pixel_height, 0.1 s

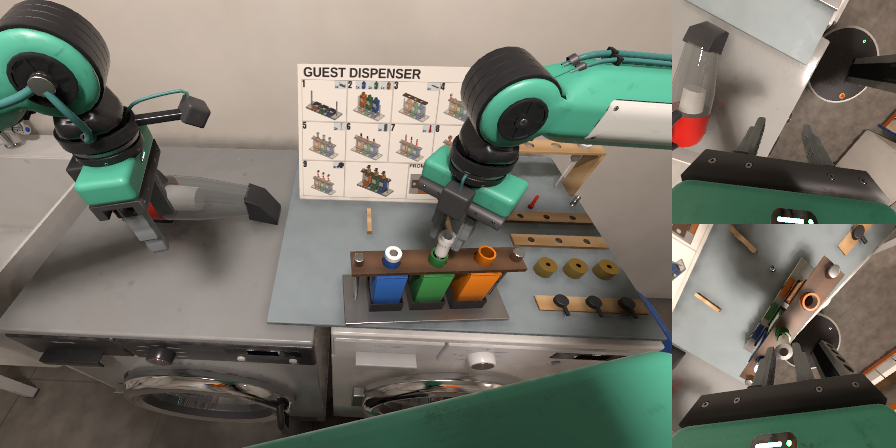R 163 358 285, 0 100 -1, 74 -1 -67, 25. L -233 318 271, 0 100 0, 22 0 -97, 54. Base. Camera 569, 0 76 65, 100 0 0

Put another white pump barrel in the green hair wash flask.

R446238202500500500489 L159223251 B500500500
